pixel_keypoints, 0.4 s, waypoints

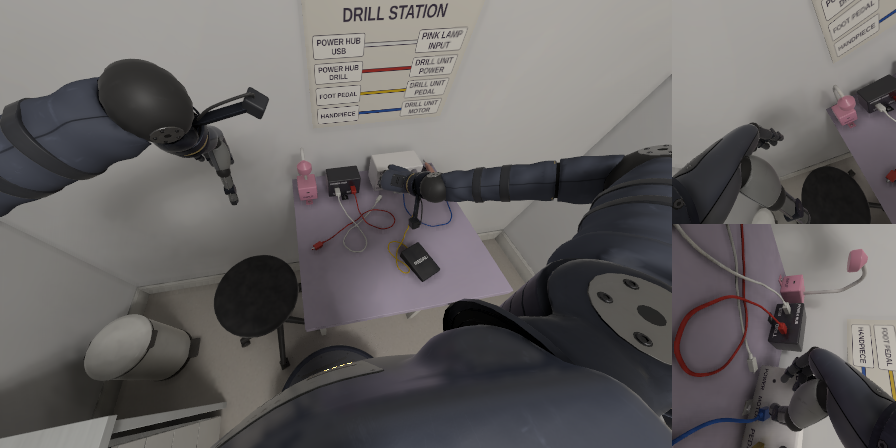R 189 -131 755, 24 -14 96, -94 -28 20, 19, tips 15 23 125, 15 71 125, 6 43 74, -10 40 66, -21 39 59. L -210 -91 444, 0 58 81, 36 76 -54, 96, tips 15 12 123, 21 -106 124, 4 -106 125, -13 -107 122, -28 -104 102. Camera 613, 0 -58 -82

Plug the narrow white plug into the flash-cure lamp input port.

R534445524549454508537446519t500500500i500500500m500500501r500500499l500500500 L364343499397460499391403499
